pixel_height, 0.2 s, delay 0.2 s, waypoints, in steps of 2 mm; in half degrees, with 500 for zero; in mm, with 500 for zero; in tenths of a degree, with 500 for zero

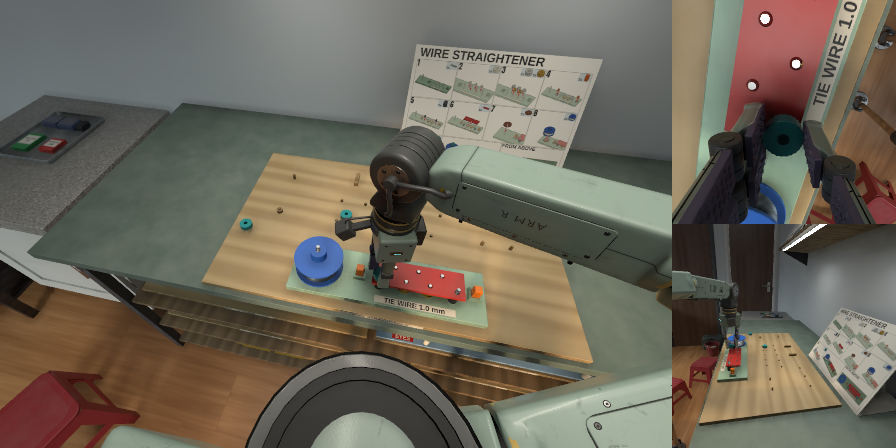R 84 473 276, 0 100 0, 3 0 -100, 26. Base. Camera 1315, 0 77 63, 100 0 0

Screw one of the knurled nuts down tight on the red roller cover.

R381270421500606500497 B500500500
